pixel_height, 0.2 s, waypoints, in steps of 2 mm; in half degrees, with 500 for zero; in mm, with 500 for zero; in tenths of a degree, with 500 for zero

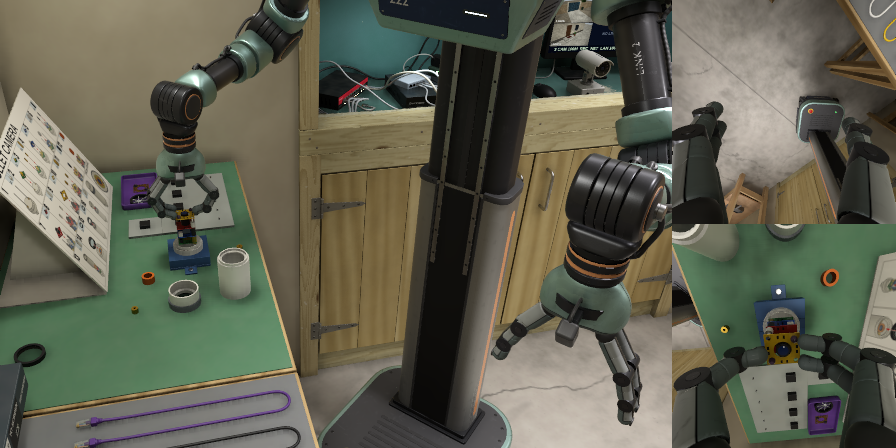R -283 686 1115, -4 100 -2, -97 -4 -23, 29, tips 0 -25 129, 12 21 131, -12 22 130. L 271 538 544, 0 100 0, -82 0 58, 126, tips 0 75 145, 12 -74 147, -12 -74 147. Base. Camera 1627, 1 53 85, 100 -3 0

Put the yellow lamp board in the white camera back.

R183210475500500500485t500503499i500497499m500496498 L562375544500500500500 B500500500
